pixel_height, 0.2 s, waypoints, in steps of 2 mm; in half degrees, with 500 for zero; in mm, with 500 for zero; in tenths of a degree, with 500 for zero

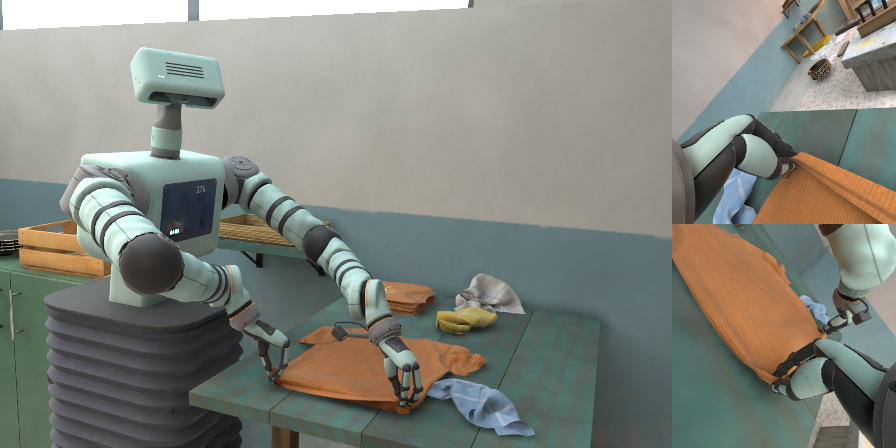R -111 497 1174, 0 100 0, 99 0 -16, 0, tips 12 36 104, 19 46 105, 3 38 105. L 137 496 1064, 10 98 -14, -60 17 78, 0, tips 10 -34 104, 18 -39 105, 3 -41 105. Base. Camera 1324, 0 16 99, 100 -3 0

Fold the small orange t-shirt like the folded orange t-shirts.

R272372413t506536476i497477487m503487491 L403400414t503504498i499490500m501489499 B500500500
